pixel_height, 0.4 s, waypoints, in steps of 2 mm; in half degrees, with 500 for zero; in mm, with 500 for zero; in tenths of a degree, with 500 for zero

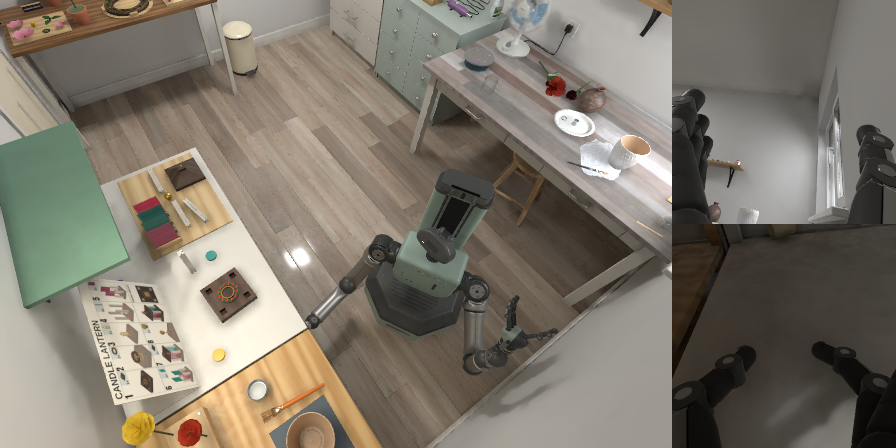R -294 1949 413, -75 44 -50, -56 0 83, 49, tips 0 -34 145, 23 102 129, 0 32 146, -23 102 129. L 709 1199 400, 26 -89 38, 64 -14 -76, 126, tips 0 76 145, 23 -74 147, 0 -74 147, -23 -74 147. Base. Camera 2105, 3 84 53, 100 -3 0

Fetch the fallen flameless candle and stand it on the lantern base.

R265358077500500500501t500500500i500500500m500499500r500500500 L532315453i500500500m500500500r500500500 B607435500
